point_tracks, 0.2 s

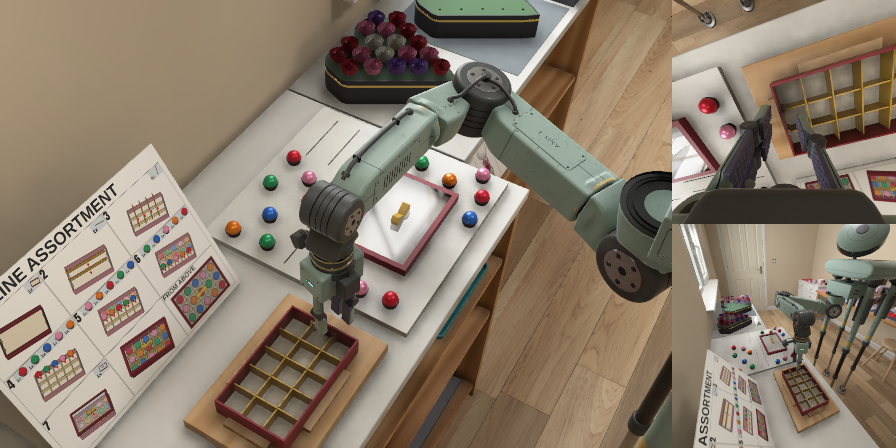R -6 146 1325, 0 67 75, -76 49 -44, 32. Base. Camera 1183, 0 -66 -75
0: (331.0, 267.8, 1.236)
1: (343.2, 306.4, 1.337)
2: (318.4, 324.0, 1.314)
base: (0.000, 0.000, 0.000)

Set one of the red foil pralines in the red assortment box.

0: (339.7, 263.1, 1.242)
1: (353.6, 303.7, 1.340)
2: (325.7, 317.4, 1.322)
